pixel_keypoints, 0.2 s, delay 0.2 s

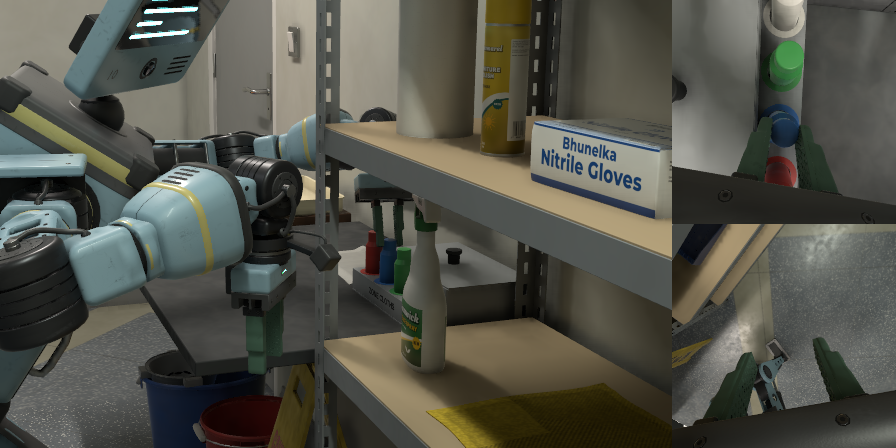R -85 159 1286, 0 98 22, -25 21 -95, 55. L 98 29 1925, 5 99 -13, -98 3 -18, 24. Base. Camera 576, 1 -98 -22

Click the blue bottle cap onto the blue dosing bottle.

R428551500 L548427500537524499568522501
